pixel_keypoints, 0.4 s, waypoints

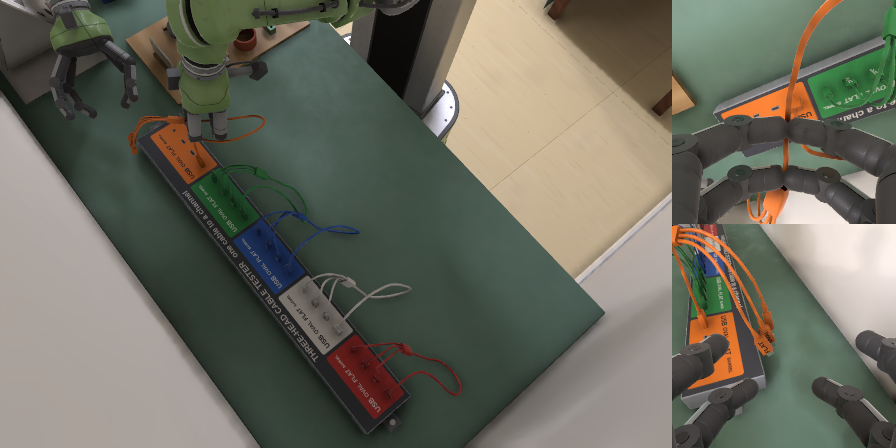R -381 -200 999, 31 94 12, -92 33 -19, 87, tips 18 -46 147, 18 58 146, -18 28 146, -18 -28 147. L -211 -160 949, -21 38 90, 24 91 -33, 0, tips 18 8 132, 18 -5 132, -18 -6 132, -18 7 132. Base. Camera 980, 6 -36 -93

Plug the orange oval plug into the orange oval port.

R247216499305308499241336499t500500500i500500500m500500500r500500499 L366272503367349502364334502t500492495i500515490m500514491r500486491 B500500500
